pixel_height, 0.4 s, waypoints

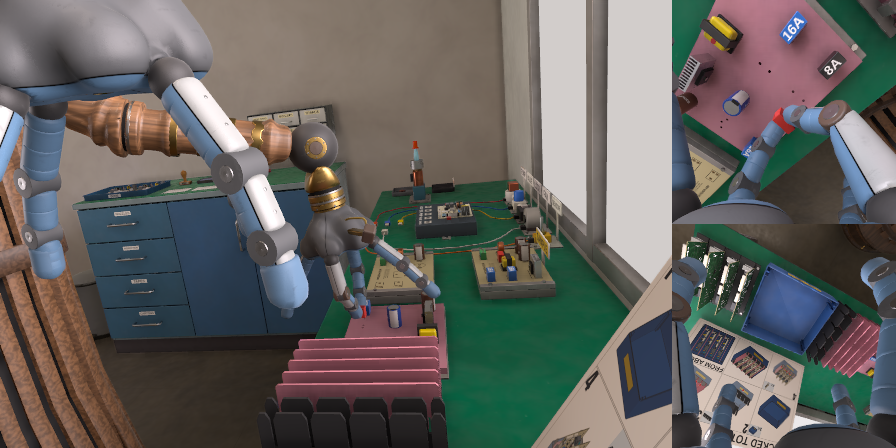R -136 90 300, 0 100 0, 48 0 87, 195, tips 0 -110 179, 109 0 179, 0 109 179, -109 0 179. L -9 356 790, 14 99 -4, -28 0 -96, 5, tips 0 12 178, 134 0 167, 0 -12 178, -134 0 167. Base. Camera 428, -3 25 97, 99 13 0

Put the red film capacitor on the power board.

R146264339500500500500 L371273091500554500495t500478484i487500508m500533475r513500508 B500500500
